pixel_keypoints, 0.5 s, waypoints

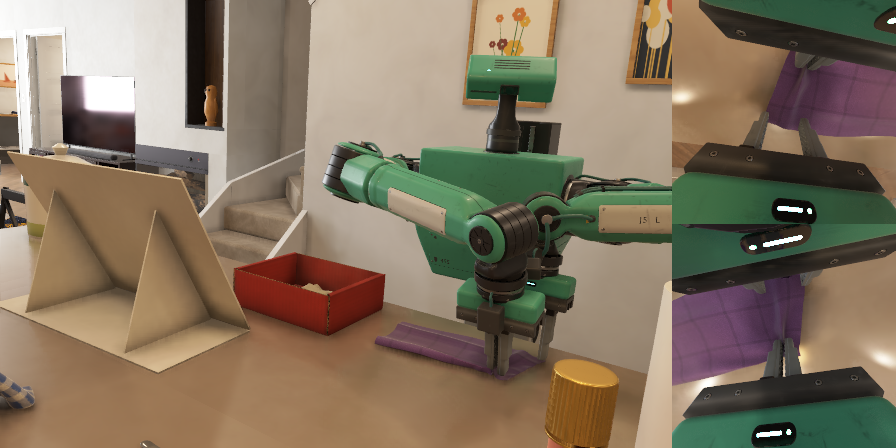R 237 205 817, 8 93 36, 81 15 -56, 5. L 298 193 879, -9 98 16, -81 -16 56, 45. Base. Camera 1286, 6 -98 -20

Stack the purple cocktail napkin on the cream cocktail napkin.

R662603500649706503669715500 L695569498666671499706687499 B500500500
